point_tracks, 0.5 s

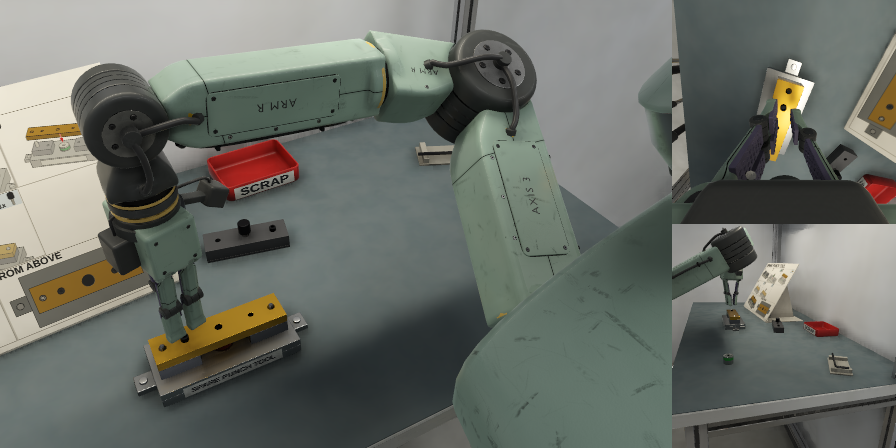R -174 98 660, 2 77 64, -70 -45 56, 16. Base. Camera 587, -2 -77 -64
0: (151.8, 228.9, 0.583)
1: (184.9, 321.2, 0.650)
2: (166.9, 303.8, 0.670)
base: (0.000, 0.000, 0.000)

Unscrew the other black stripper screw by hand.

0: (157.3, 247.9, 0.599)
1: (189.0, 336.1, 0.666)
2: (171.3, 318.7, 0.686)
